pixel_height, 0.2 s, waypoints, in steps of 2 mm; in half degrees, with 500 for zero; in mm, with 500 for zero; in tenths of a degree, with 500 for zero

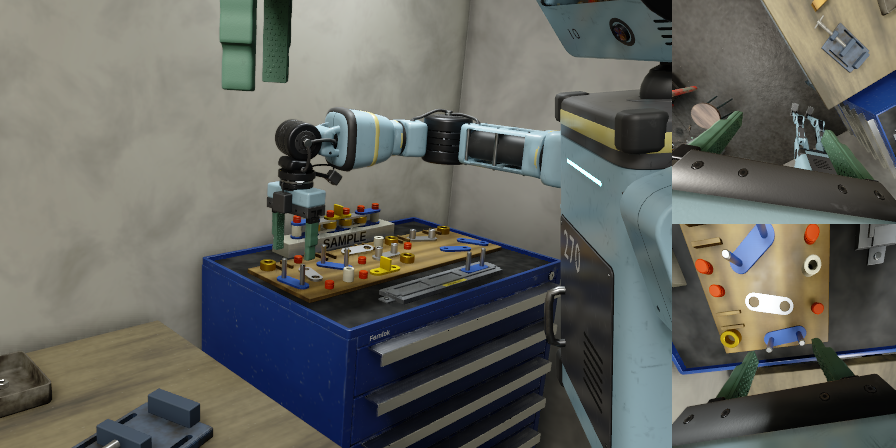R -60 377 1213, 0 100 0, 74 0 -67, 75. L -55 19 497, 0 100 0, 11 0 99, 110. Base. Camera 1418, 1 26 97, 100 -6 0

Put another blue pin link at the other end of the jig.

R292256512500501500500 L259067700500500500500 B500500500
